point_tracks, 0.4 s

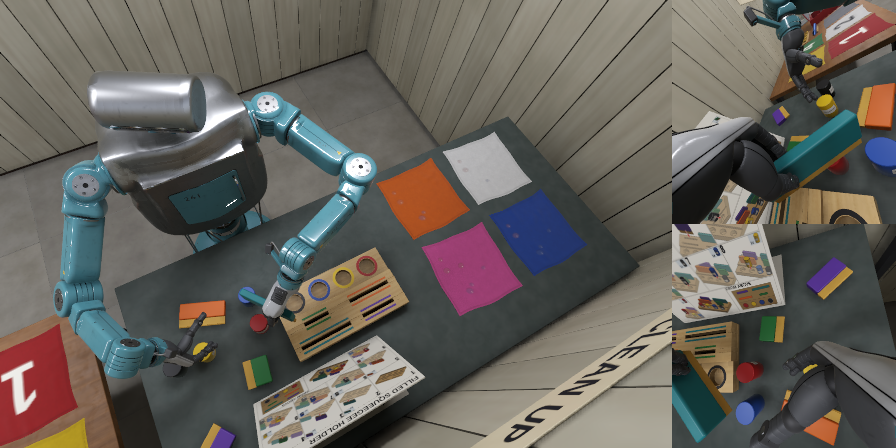R -346 291 996, 47 -47 75, 7 86 50, 95, tips 15 -8 124, 21 101 126, 4 103 126. L -164 236 1024, -7 43 90, 43 -80 41, 14, tips 13 -32 124, 19 -60 126, 5 -61 125. Base. Camera 2016, 6 -42 -91
0: (170.6, 365.1, 0.906)
1: (200.9, 315.5, 0.967)
2: (211.2, 346.2, 1.025)
3: (0.015, -0.008, 0.124)
4: (0.021, 0.101, 0.126)
5: (0.004, 0.103, 0.126)
10: (272.3, 297.9, 0.916)
11: (278.7, 303.1, 1.031)
12: (272.7, 314.0, 1.017)
13: (0.013, -0.032, 0.124)
14: (0.019, -0.060, 0.126)
15: (0.005, -0.061, 0.125)
base: (0.000, 0.000, 0.000)

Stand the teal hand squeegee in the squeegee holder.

0: (170.1, 370.6, 0.883)
1: (197.1, 320.8, 0.969)
2: (209.1, 357.0, 1.005)
3: (0.015, -0.009, 0.124)
4: (0.021, 0.102, 0.126)
10: (287.2, 299.2, 0.921)
11: (290.1, 305.8, 1.034)
12: (288.1, 312.9, 1.025)
13: (0.020, -0.066, 0.108)
14: (0.020, -0.035, 0.114)
15: (0.004, -0.050, 0.119)
